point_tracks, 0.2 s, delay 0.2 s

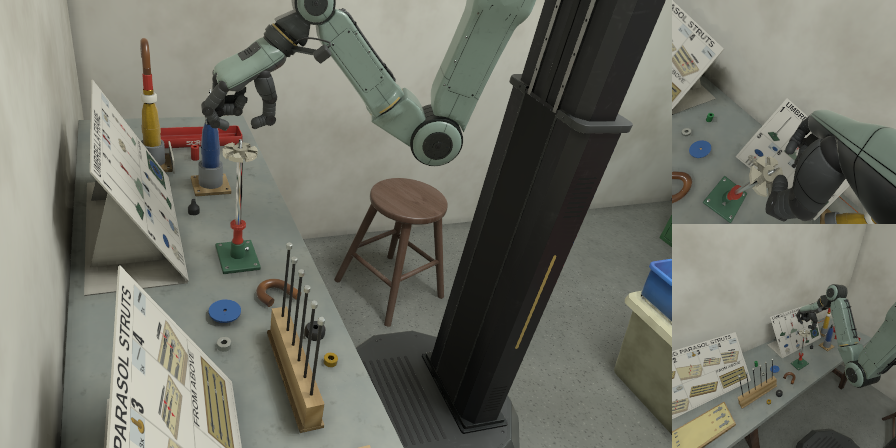R -179 -177 1047, -15 81 57, -91 11 -39, 23, tips 22 27 129, 22 86 131, 8 52 89, -13 49 79. Base. Camera 757, 12 -82 -55
0: (242.2, 65.5, 0.978)
1: (249.8, 127.4, 1.055)
2: (226.9, 128.4, 1.038)
3: (0.022, 0.027, 0.129)
4: (0.022, 0.086, 0.131)
5: (0.008, 0.052, 0.089)
6: (-0.013, 0.049, 0.079)
base: (0.000, 0.000, 0.000)

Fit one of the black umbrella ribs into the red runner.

0: (242.2, 65.6, 0.978)
1: (264.1, 126.9, 1.066)
2: (211.9, 129.1, 1.027)
3: (0.021, -0.012, 0.148)
4: (0.020, 0.124, 0.148)
